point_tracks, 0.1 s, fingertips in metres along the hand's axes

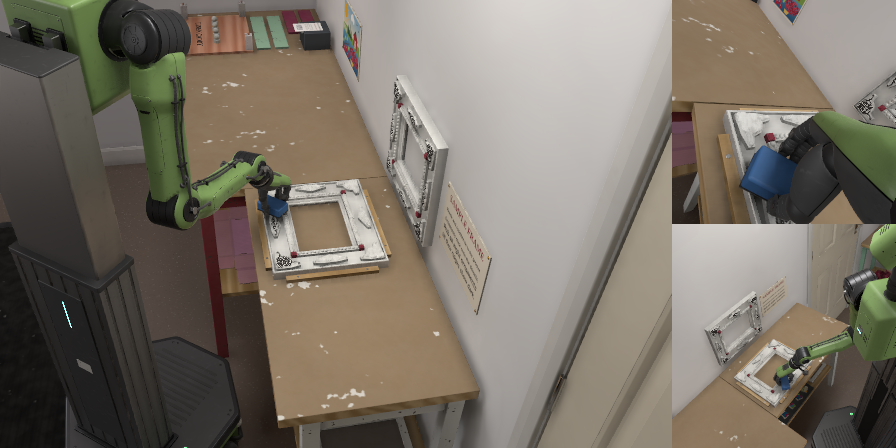R -171 -52 1785, -3 77 64, 58 -51 64, 38, tips 14 20 124, 25 72 125, 7 74 125, -11 43 56. Base. Camera 1171, 3 -77 -64
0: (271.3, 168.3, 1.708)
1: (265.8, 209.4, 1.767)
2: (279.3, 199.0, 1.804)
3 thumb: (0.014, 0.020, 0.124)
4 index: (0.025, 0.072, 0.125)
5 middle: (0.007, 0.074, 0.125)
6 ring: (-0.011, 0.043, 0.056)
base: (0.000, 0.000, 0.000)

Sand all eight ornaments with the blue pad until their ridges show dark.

0: (270.0, 157.6, 1.739)
1: (266.7, 197.2, 1.802)
2: (275.9, 189.4, 1.830)
3 thumb: (0.021, 0.067, 0.103)
4 index: (0.021, 0.048, 0.118)
5 middle: (0.006, 0.049, 0.115)
6 ring: (-0.011, 0.044, 0.056)
